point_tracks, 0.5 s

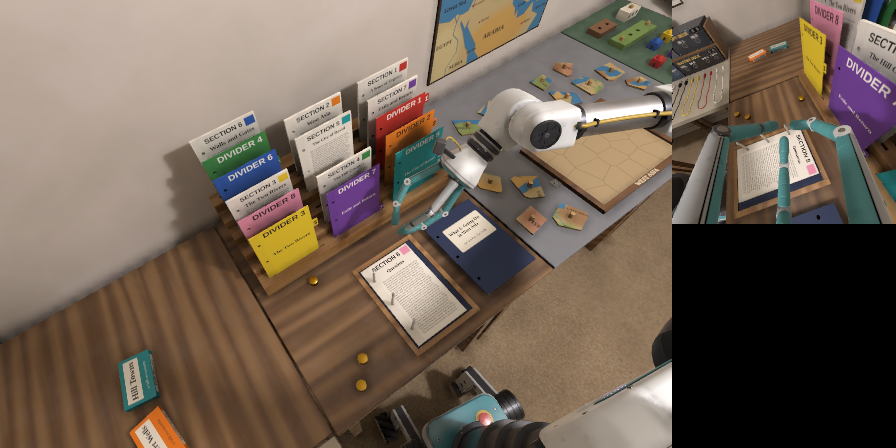R 138 5 774, -62 68 39, 14 -39 91, 20, tips 0 -16 200, 14 8 199, -14 8 200. Base. Camera 1607, -9 -54 -84
0: (443.9, 183.7, 0.728)
1: (401.7, 229.5, 0.756)
2: (401.3, 221.9, 0.792)
3: (0.000, -0.016, 0.200)
4: (0.014, 0.008, 0.199)
5: (-0.014, 0.008, 0.200)
base: (0.000, 0.000, 0.000)

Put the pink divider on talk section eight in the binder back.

0: (379.8, 157.7, 0.669)
1: (338.4, 207.5, 0.710)
2: (332.7, 193.0, 0.734)
3: (0.000, -0.016, 0.199)
4: (0.015, 0.008, 0.199)
